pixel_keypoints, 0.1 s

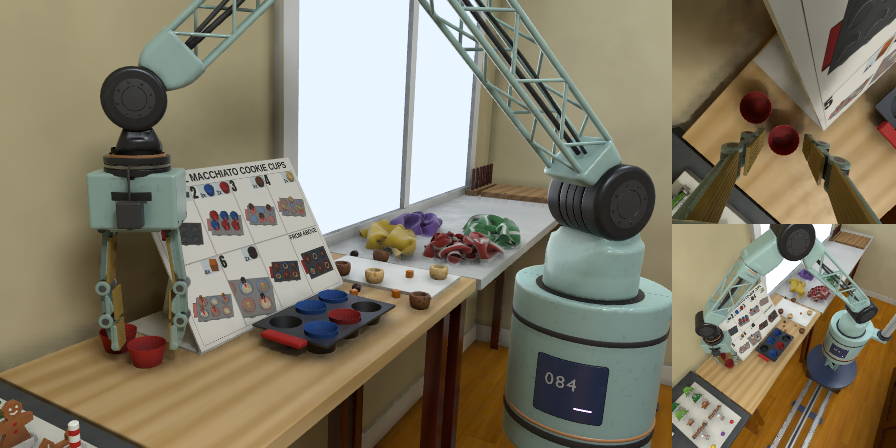R -282 159 860, -2 98 21, 100 0 8, 70. Base. Camera 397, 2 -98 -21

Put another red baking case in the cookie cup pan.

R307542500287658501336657499
